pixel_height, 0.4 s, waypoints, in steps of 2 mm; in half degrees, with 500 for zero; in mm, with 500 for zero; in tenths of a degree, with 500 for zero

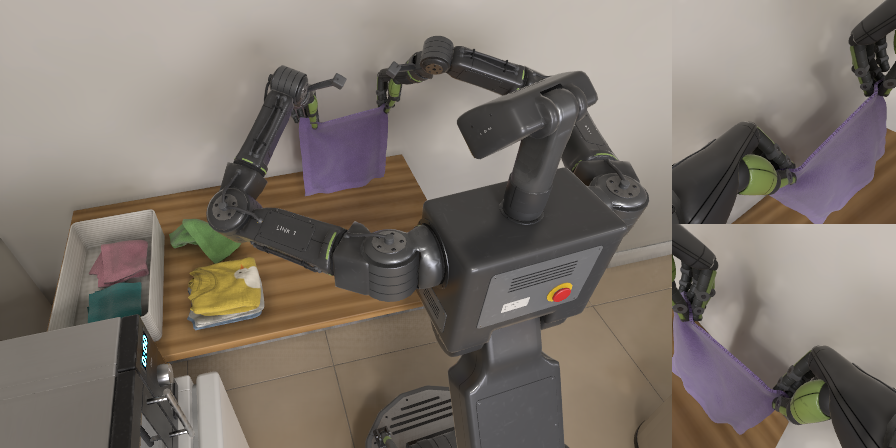R 102 675 1103, -18 98 4, -53 -13 84, 0, tips 14 37 125, 21 53 126, 4 49 126, -13 47 122, -28 49 109. L -78 677 1045, 13 98 14, 5 14 -99, 0, tips 15 -39 126, 21 -52 126, 3 -50 127, -12 -47 122, -27 -49 109. Base. Camera 1863, -2 71 71, 100 3 0

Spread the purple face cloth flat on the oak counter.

R384105593500500500501t503524490i499485494m500492495r500500500l500501500 L312121592500500501500t502474490i499514495m501508496r500500500l500500500 B500500500
